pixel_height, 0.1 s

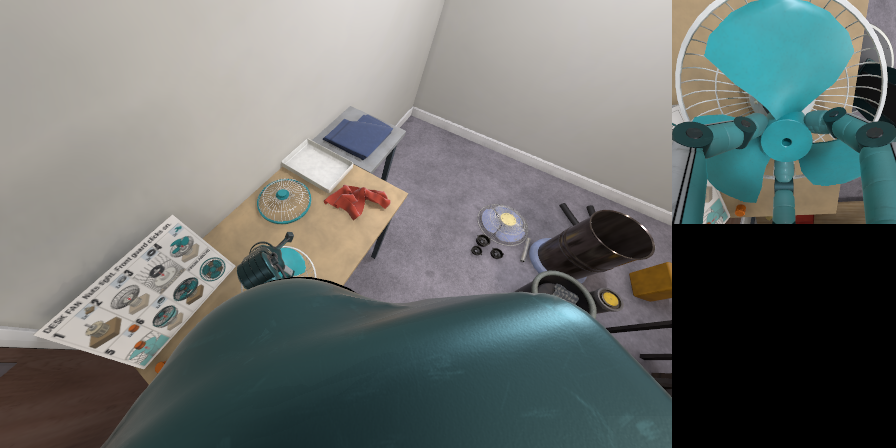R -185 708 221, 0 100 -1, 35 -1 -94, 37, tips 0 -24 152, 25 14 151, -24 14 151. Base. Camera 920, 0 87 49, 100 0 0

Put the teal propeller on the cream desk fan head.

R275275205501500500485t500524488i470483483m530483482 B500500500
